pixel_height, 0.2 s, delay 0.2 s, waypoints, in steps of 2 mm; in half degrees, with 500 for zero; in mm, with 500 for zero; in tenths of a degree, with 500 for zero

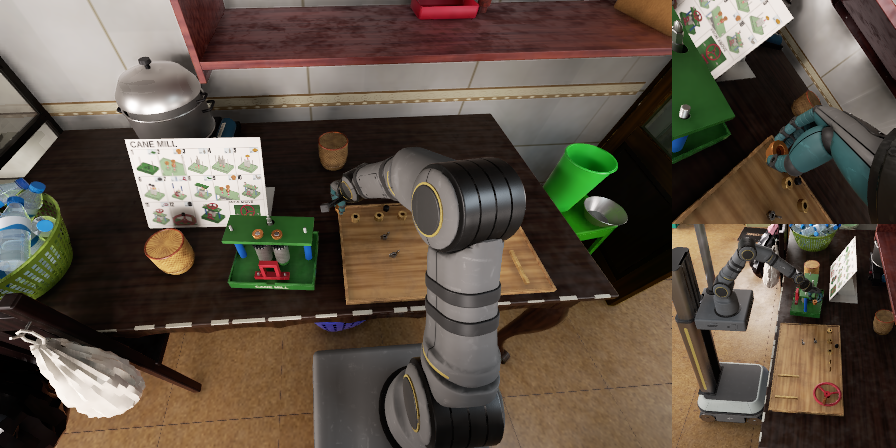R 8 607 532, 0 100 1, -29 0 96, 19, tips 12 23 104, 18 53 105, 3 56 105. Base. Camera 1544, 0 79 61, 100 0 0

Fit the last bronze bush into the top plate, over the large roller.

R295204482500505500486t501520493i499486495m501492497 B501500500
